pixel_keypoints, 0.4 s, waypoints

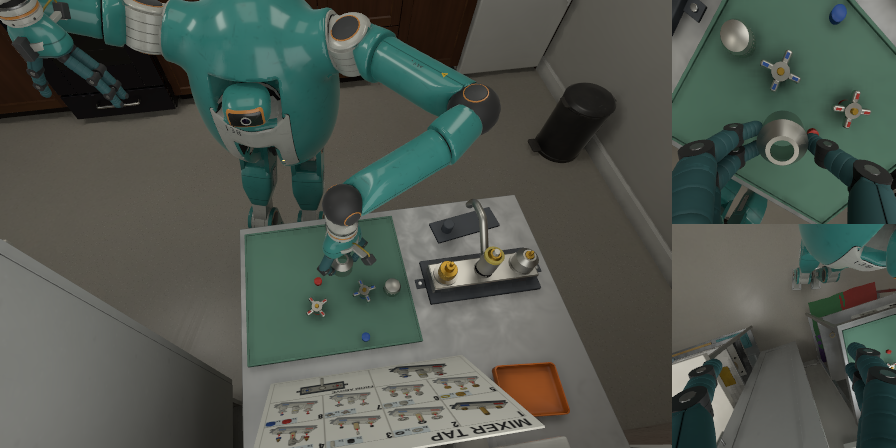R -478 -246 715, 1 50 86, 99 10 -8, 126, tips 0 -75 146, 12 74 147, -12 74 147. L 12 86 860, 0 51 86, -72 59 -35, 42, tips 0 29 145, 12 -30 146, -12 -29 146. Base. Camera 877, -1 -50 -86

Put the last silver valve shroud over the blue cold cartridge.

R202215500210299500283308500 L587504442571556452583536447t500487497i500511498m500510498 B500500500
